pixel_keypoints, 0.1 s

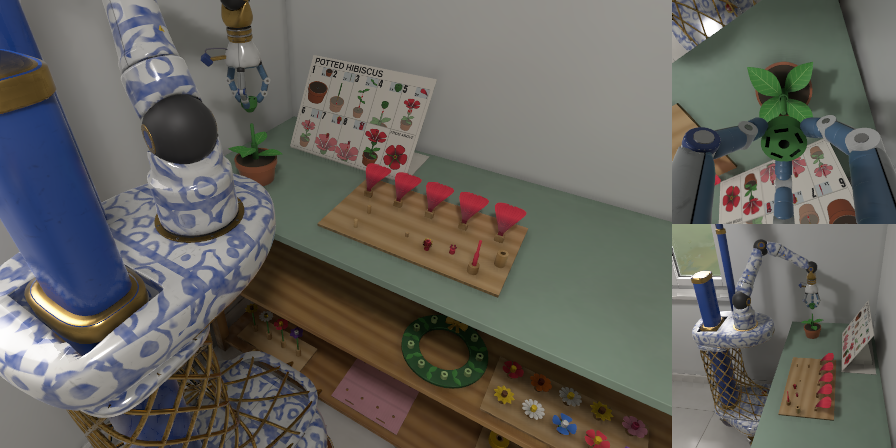R -231 -329 1120, 0 79 62, 2 -62 79, 38, tips 0 -26 146, 23 13 146, -24 14 146. Camera 669, 0 -79 -61

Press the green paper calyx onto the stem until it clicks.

R406243501410317506413308496t500509497i491494497m512494496
